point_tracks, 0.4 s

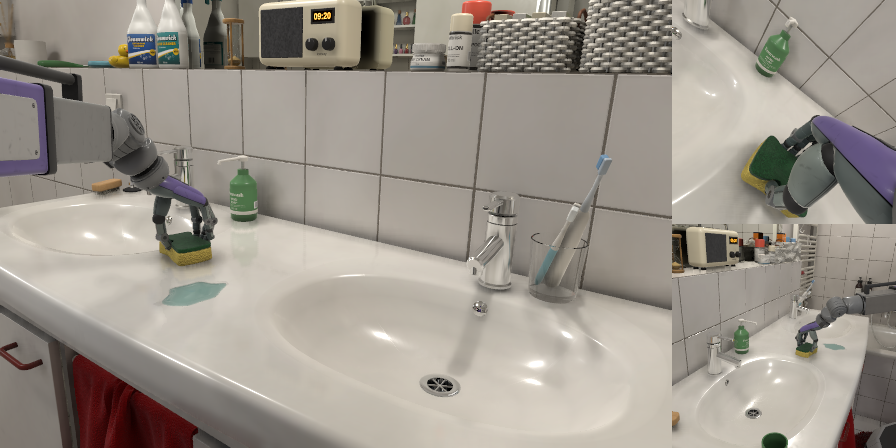R -284 29 945, -3 96 27, 71 -17 68, 45, tips 16 19 121, 21 79 123, 4 80 123, -13 80 120, -28 80 107. Camera 1162, 3 -96 -27
0: (178.9, 175.1, 0.913)
1: (166.1, 242.2, 0.923)
2: (198.2, 235.5, 0.967)
3: (0.016, 0.019, 0.121)
4: (0.021, 0.079, 0.123)
5: (0.004, 0.080, 0.123)
6: (-0.013, 0.080, 0.120)
7: (-0.028, 0.080, 0.107)

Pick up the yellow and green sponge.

0: (190.4, 166.1, 0.871)
1: (182.0, 234.7, 0.892)
2: (205.2, 231.5, 0.914)
3: (0.016, 0.035, 0.118)
4: (0.021, 0.068, 0.122)
5: (0.004, 0.071, 0.121)
6: (-0.013, 0.072, 0.120)
7: (-0.028, 0.074, 0.108)
